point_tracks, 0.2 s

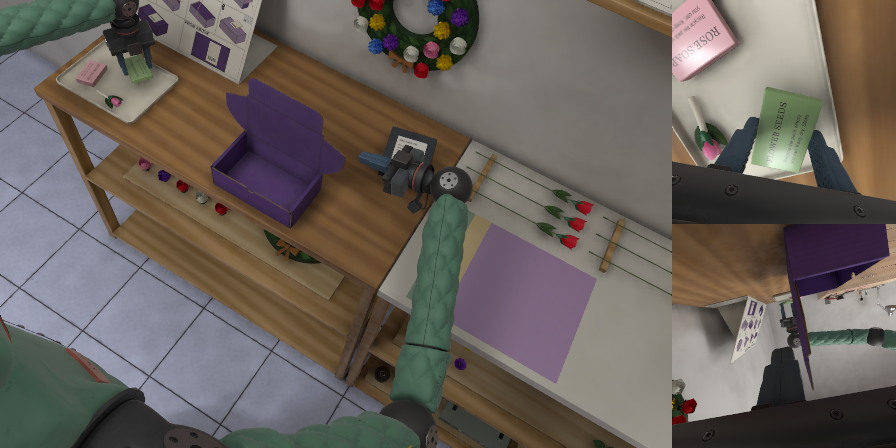R 66 -149 1293, -85 -34 40, -51 71 -48, 0. L -528 -418 1521, -10 51 85, 87 -37 33, 54. Base. Camera 1987, 10 -51 -85
0: (412.5, 173.5, 1.245)
1: (366.5, 154.1, 1.297)
2: (362.2, 159.9, 1.288)
10: (126.2, 29.0, 1.418)
11: (149.3, 61.4, 1.533)
12: (122.0, 69.3, 1.509)
base: (0.000, 0.000, 0.000)

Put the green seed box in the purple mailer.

0: (412.4, 173.5, 1.244)
1: (366.9, 153.5, 1.298)
2: (361.7, 160.6, 1.286)
10: (135.3, 34.3, 1.385)
11: (158.4, 68.4, 1.497)
12: (130.4, 73.9, 1.478)
